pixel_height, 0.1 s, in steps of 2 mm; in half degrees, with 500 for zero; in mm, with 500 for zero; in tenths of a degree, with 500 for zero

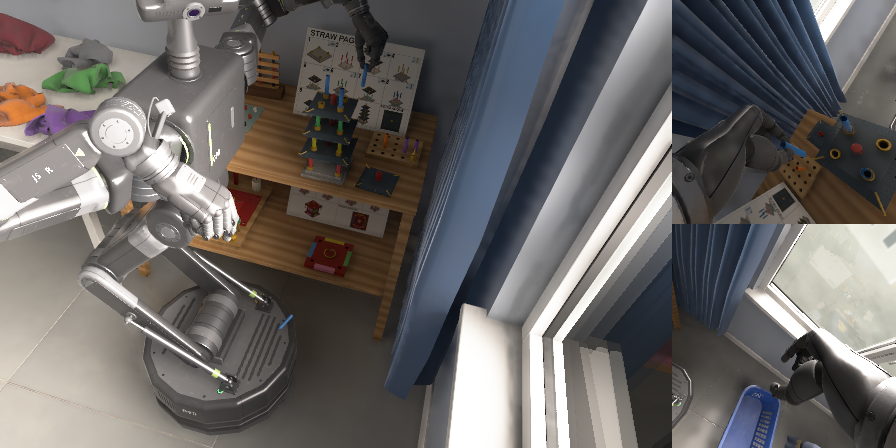R -160 597 572, 0 100 -1, 99 -1 -16, 23, tips 15 20 125, 15 73 125, 7 44 74, -10 40 66, -22 39 59. L 138 654 1312, 1 100 1, -73 0 68, 0, tips 15 -38 124, 16 -60 125, 7 -45 64, -10 -42 58, -22 -41 53. Base. Camera 1757, 6 70 71, 100 -8 0

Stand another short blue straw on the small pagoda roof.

R210231580500500500500t500500500i500500500m500500500r500500500l500500500 L354063557500503500501t501493498i501506498m500500500r500500500l500500500 B500500500
